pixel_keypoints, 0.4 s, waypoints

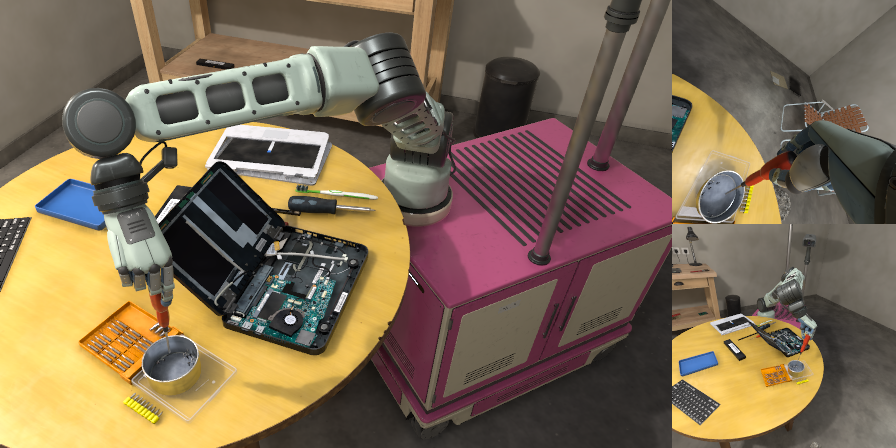R -236 82 732, -13 74 66, 56 60 -57, 6, tips 14 33 104, 16 62 108, 5 42 54, -8 32 49, -18 32 45. Camera 1523, 0 -75 -66

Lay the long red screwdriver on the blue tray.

R312474478318572478324587483t501512495i500487498m500500500r500500500l500500500
